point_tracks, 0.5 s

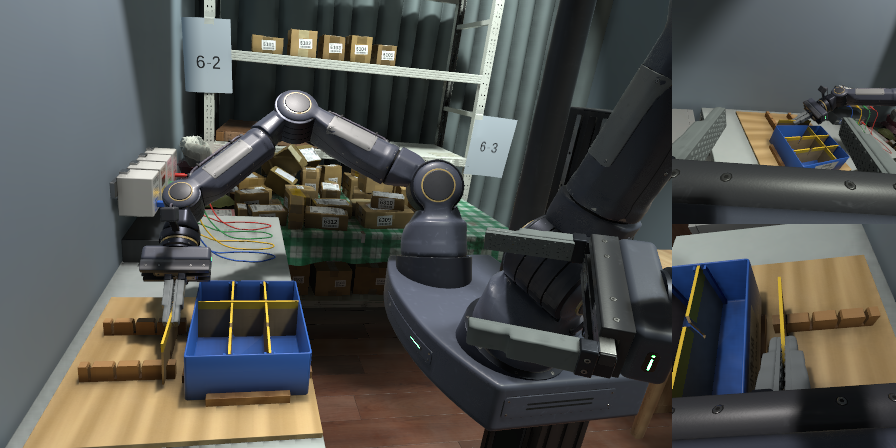R -265 151 738, 8 85 -52, -98 -3 -20, 2. L 131 48 385, -93 -13 35, 36 -55 76, 110. Base. Camera 1276, 9 -94 -32
0: (177.6, 251.0, 0.800)
1: (177.6, 316.6, 0.740)
2: (163.1, 316.7, 0.736)
10: (658.5, 307.5, 0.343)
11: (497.7, 236.0, 0.434)
12: (482.0, 337.1, 0.336)
base: (0.000, 0.000, 0.000)

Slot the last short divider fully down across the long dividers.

0: (177.6, 237.5, 0.792)
1: (176.9, 302.7, 0.732)
2: (163.7, 302.8, 0.728)
10: (658.8, 307.7, 0.343)
11: (498.0, 236.2, 0.434)
12: (482.4, 337.3, 0.335)
